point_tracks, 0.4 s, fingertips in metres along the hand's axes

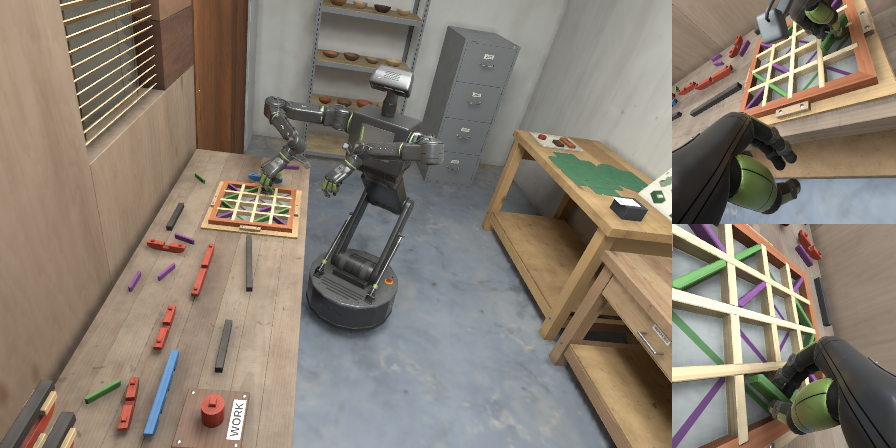R -295 -164 1872, -38 64 67, -63 35 -69, 6, tips 15 35 125, 24 57 125, 6 56 125, -10 42 57, -22 41 52. L -19 -130 1826, -14 83 55, 88 -16 45, 16, tips 15 -32 125, 24 -63 126, 6 -63 125, -10 -40 66, -21 -39 60. Base. Camera 984, 14 -83 -54
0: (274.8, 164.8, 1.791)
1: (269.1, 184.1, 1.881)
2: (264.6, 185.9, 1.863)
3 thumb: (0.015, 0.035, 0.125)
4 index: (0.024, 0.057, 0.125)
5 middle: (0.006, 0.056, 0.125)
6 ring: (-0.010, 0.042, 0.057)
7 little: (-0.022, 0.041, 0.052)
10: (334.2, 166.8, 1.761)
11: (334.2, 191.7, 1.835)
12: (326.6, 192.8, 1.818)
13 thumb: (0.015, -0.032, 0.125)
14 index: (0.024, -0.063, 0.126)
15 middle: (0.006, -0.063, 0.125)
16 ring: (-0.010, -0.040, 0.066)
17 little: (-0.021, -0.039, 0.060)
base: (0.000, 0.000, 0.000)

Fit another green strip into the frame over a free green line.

0: (275.4, 167.3, 1.794)
1: (269.1, 186.7, 1.881)
2: (265.7, 188.0, 1.867)
3 thumb: (0.014, 0.043, 0.123)
4 index: (0.023, 0.054, 0.124)
5 middle: (0.006, 0.050, 0.123)
6 ring: (-0.011, 0.042, 0.057)
7 little: (-0.021, 0.041, 0.052)
10: (334.2, 166.7, 1.761)
11: (334.2, 191.7, 1.835)
12: (326.5, 192.8, 1.818)
